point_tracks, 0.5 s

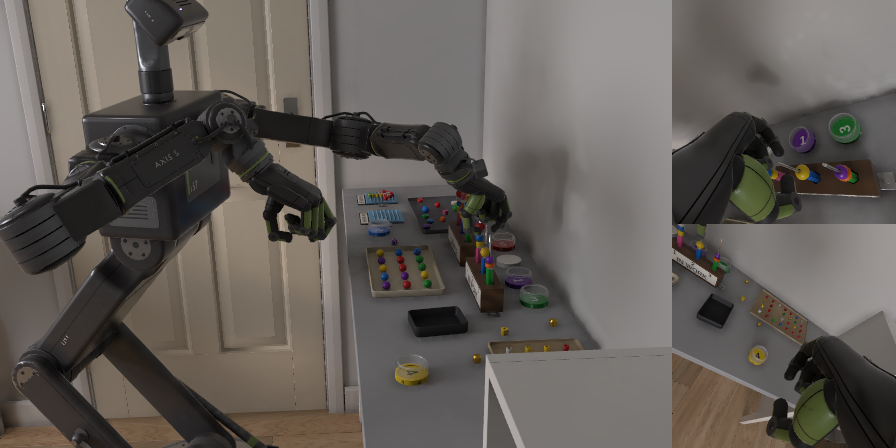R -56 32 1173, 4 94 34, 100 -1 -10, 13, tips 17 27 106, 18 67 107, 7 44 74, -10 40 66, -21 39 60. L 298 21 1488, 2 94 34, -90 17 -41, 12, tips 17 -27 106, 18 -66 108, 6 -43 73, -10 -40 65, -22 -40 58. Base. Camera 660, -4 -94 -34
0: (295.0, 170.2, 1.131)
1: (289.3, 243.7, 1.174)
2: (310.1, 243.6, 1.171)
3: (0.017, 0.027, 0.106)
4: (0.018, 0.067, 0.107)
5: (0.007, 0.044, 0.074)
6: (-0.010, 0.040, 0.066)
7: (-0.021, 0.039, 0.060)
10: (487.3, 175.7, 1.447)
11: (477.6, 235.0, 1.481)
12: (490.8, 232.2, 1.495)
13: (0.017, -0.027, 0.106)
14: (0.018, -0.066, 0.108)
15: (0.006, -0.043, 0.073)
16: (-0.010, -0.040, 0.065)
17: (-0.022, -0.040, 0.058)
base: (0.000, 0.000, 0.000)

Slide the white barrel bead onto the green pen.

0: (294.8, 170.2, 1.131)
1: (289.2, 243.8, 1.174)
2: (310.0, 243.6, 1.171)
6: (-0.010, 0.041, 0.065)
10: (480.6, 143.7, 1.465)
11: (471.0, 203.0, 1.498)
12: (483.6, 200.8, 1.511)
13: (0.017, -0.029, 0.106)
14: (0.018, -0.064, 0.107)
15: (0.006, -0.043, 0.074)
17: (-0.021, -0.039, 0.059)
